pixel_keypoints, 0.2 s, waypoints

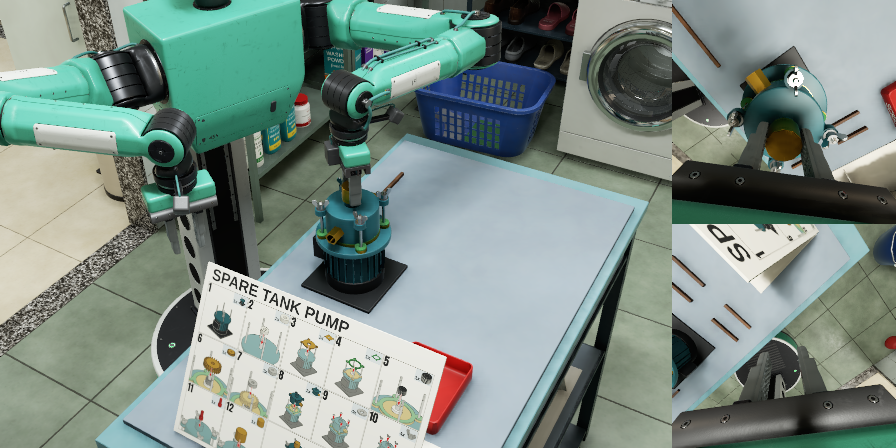R -251 30 1381, 3 78 62, -91 28 -31, 32. L 30 -60 1535, 4 78 62, 23 59 -77, 37. Base. Camera 1123, -4 -79 -61

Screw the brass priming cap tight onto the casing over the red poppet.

R342439500 L513370500513462503517440498 B500500500
